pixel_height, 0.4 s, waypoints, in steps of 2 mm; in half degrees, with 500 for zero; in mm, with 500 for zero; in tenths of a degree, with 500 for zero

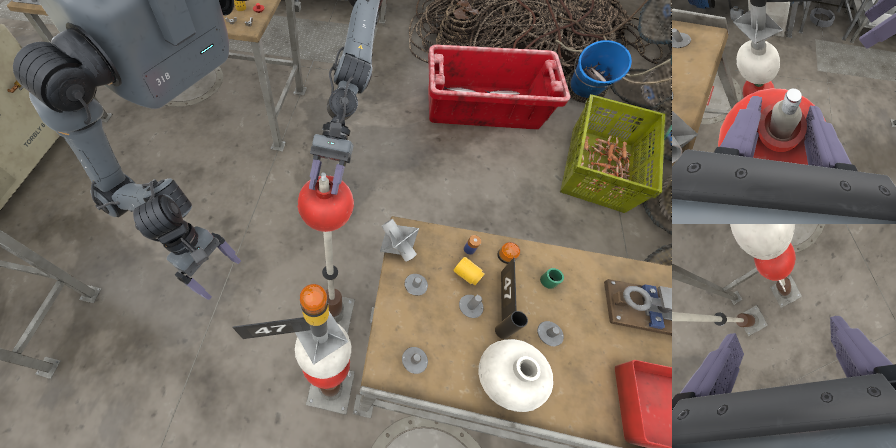R -284 820 348, 37 90 -22, -53 0 -85, 94. L -42 771 565, -23 55 -80, -96 1 28, 47. Base. Camera 1808, -1 86 51, 100 1 0

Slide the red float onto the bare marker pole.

R219275494 L325217445501500500491 B500500500
